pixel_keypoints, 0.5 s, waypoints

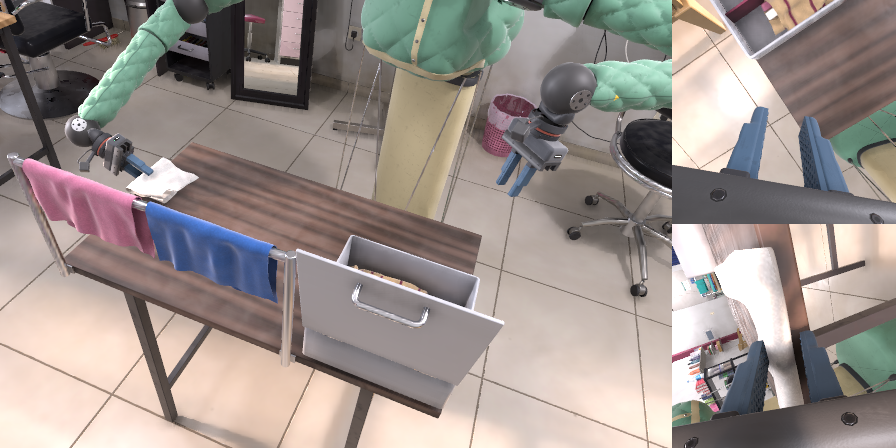R -524 -135 1348, 82 58 6, -43 54 72, 28. L 344 -78 969, -27 75 61, -40 -66 63, 28. Camera 1653, 10 -72 -69

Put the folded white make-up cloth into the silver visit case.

R275388500313420503310433498 L702363500
